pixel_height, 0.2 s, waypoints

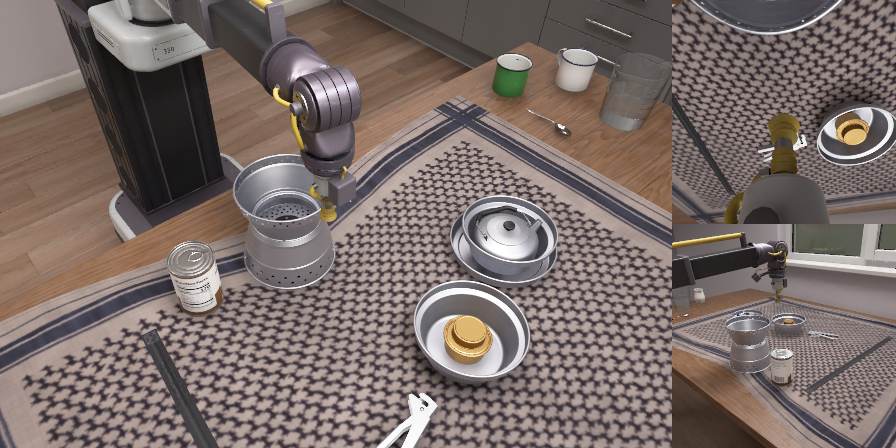R -11 553 560, 0 100 0, 77 0 64, 40. Camera 774, 0 71 70, 100 0 0

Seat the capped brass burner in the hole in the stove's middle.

R366234203500500500500
